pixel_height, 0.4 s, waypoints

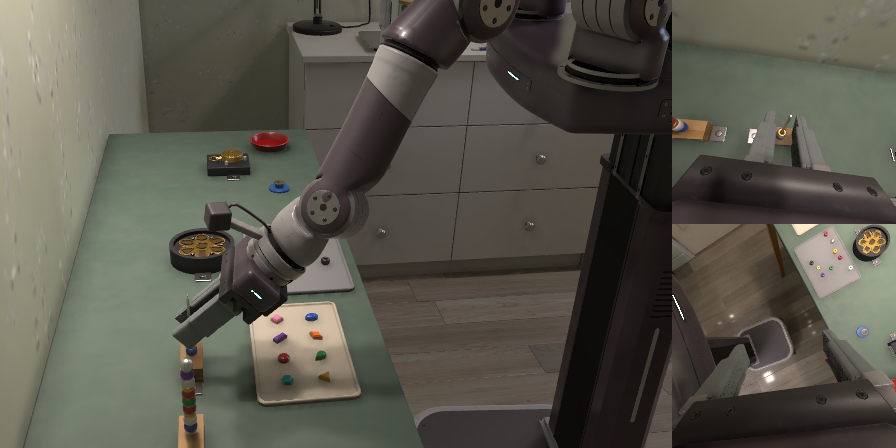R 141 292 1223, -3 90 -43, -99 4 14, 94. L -153 517 734, -73 68 -6, -9 0 100, 23. Base. Camera 582, 2 46 89, 100 -3 0

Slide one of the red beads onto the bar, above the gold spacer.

R417038291500500500500 L230294082500513502500
